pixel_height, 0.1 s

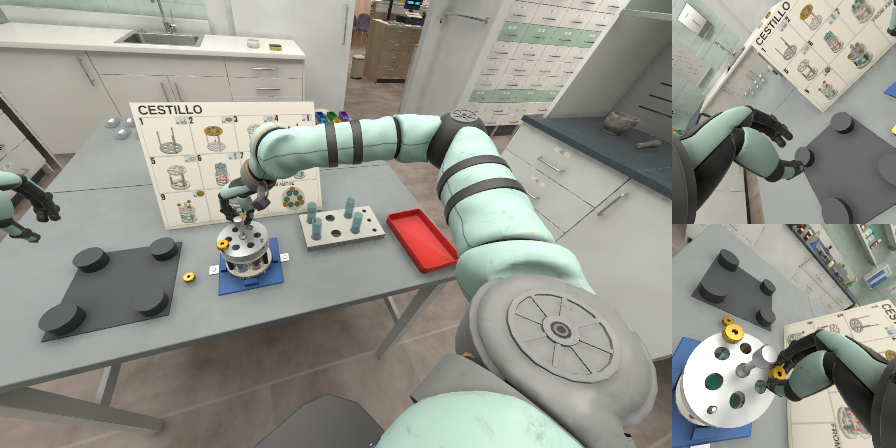R -172 381 370, 1 100 0, -97 1 25, 15, tips 14 26 104, 20 54 105, 5 54 105. L -417 293 244, 0 100 0, 30 0 -95, 29, tips 12 -19 104, 20 -61 105, 5 -61 105. Base. Camera 496, 7 71 70, 100 -9 0

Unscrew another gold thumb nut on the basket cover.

R241217115500449501485t499508498i499495499m500496499 L038224202500500500501t500500500i500499500m500501500 B500500500
